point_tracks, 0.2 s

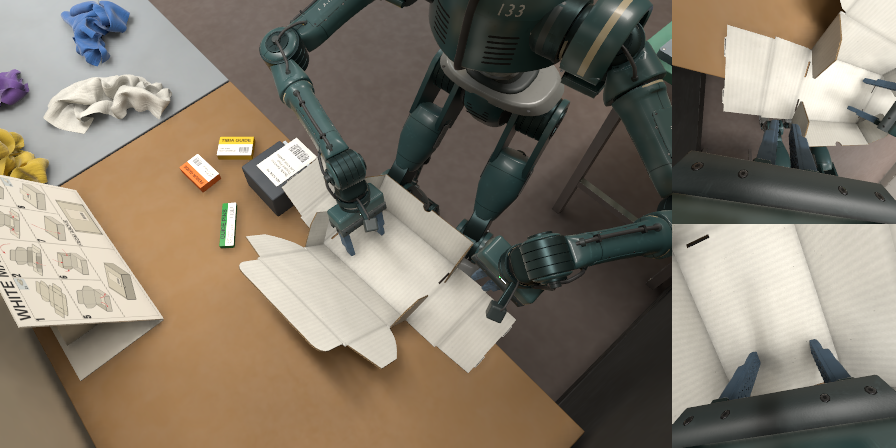R 63 32 1101, 21 64 74, -80 55 -24, 70. L 267 101 926, -16 25 95, -68 -73 8, 16. Base. Camera 1001, -7 -48 -88
0: (353.7, 200.7, 1.012)
1: (380.4, 226.7, 1.112)
2: (347.5, 249.8, 1.090)
10: (515.3, 267.6, 0.812)
11: (475.7, 271.6, 0.928)
12: (489.7, 286.4, 0.925)
base: (0.000, 0.000, 0.000)

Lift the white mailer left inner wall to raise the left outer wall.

0: (353.3, 203.0, 1.022)
1: (379.4, 228.5, 1.122)
2: (346.7, 251.2, 1.101)
10: (543.5, 285.6, 0.817)
11: (492.2, 283.8, 0.929)
12: (508.6, 302.2, 0.930)
